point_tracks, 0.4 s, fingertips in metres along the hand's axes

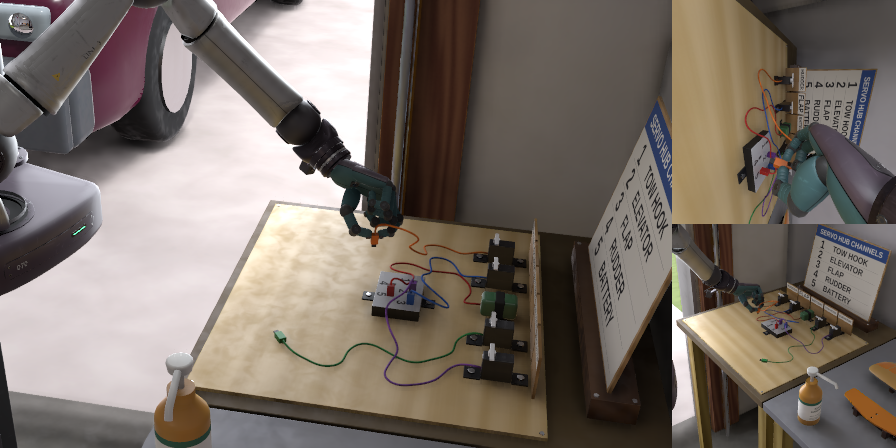R 65 27 1509, 9 95 -30, 98 -4 18, 0, tips 19 35 106, 18 58 107, 6 38 76, -10 41 57, -21 41 52. Camera 833, 4 -87 -48
0: (367.3, 170.9, 1.545)
1: (369.0, 239.5, 1.507)
2: (380.9, 239.0, 1.511)
3 thumb: (0.019, 0.035, 0.106)
4 index: (0.018, 0.058, 0.107)
5 middle: (0.006, 0.038, 0.076)
6 ring: (-0.010, 0.041, 0.057)
7 little: (-0.021, 0.041, 0.052)

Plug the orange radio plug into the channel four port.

0: (399.4, 202.7, 1.549)
1: (386.8, 264.4, 1.488)
2: (399.1, 265.4, 1.486)
3 thumb: (0.020, 0.052, 0.095)
4 index: (0.022, 0.042, 0.096)
6 ring: (-0.010, 0.041, 0.058)
7 little: (-0.021, 0.040, 0.052)
